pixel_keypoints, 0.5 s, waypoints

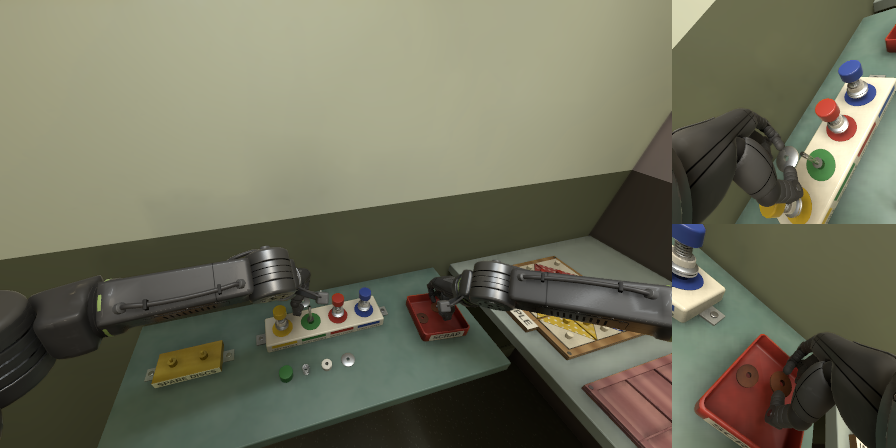R 240 199 629, 0 83 56, -18 -55 82, 14, tips 14 20 91, 15 56 92, 5 37 56, -8 35 50, -18 34 45. L -72 169 571, 0 83 56, -14 56 -82, 13, tips 14 -21 91, 15 -56 92, 5 -37 54, -8 -35 49, -18 -34 44. Base. Camera 1317, 0 -83 -56

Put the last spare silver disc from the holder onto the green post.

R611569500602631506597617497t499502499i500497499m500500501r500500500l501500501 L469557518472624527473613507t500498498i501505499m500500500r500500500l500500500 B500500500
